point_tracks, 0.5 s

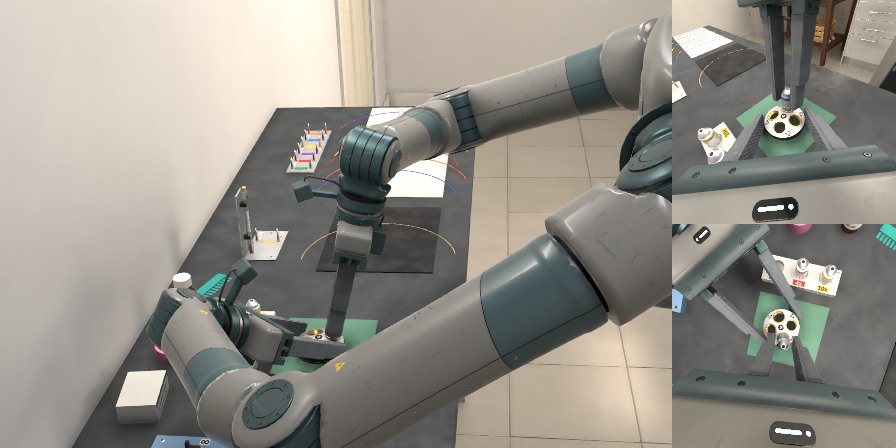R -1 141 1400, -18 91 38, 6 -37 93, 31. L -28 170 1401, 66 18 73, 68 29 -68, 75. Base. Camera 1650, -7 -89 -45
0: (350.0, 245.9, 1.354)
1: (333.4, 327.6, 1.376)
2: (335.6, 311.3, 1.424)
10: (257.4, 331.0, 1.313)
11: (337.7, 351.1, 1.369)
12: (295.0, 327.2, 1.433)
base: (0.000, 0.000, 0.000)

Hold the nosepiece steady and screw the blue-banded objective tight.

0: (349.7, 245.3, 1.355)
1: (350.3, 324.6, 1.393)
2: (318.2, 313.4, 1.406)
10: (257.5, 330.9, 1.313)
11: (336.2, 350.1, 1.371)
12: (296.7, 328.1, 1.431)
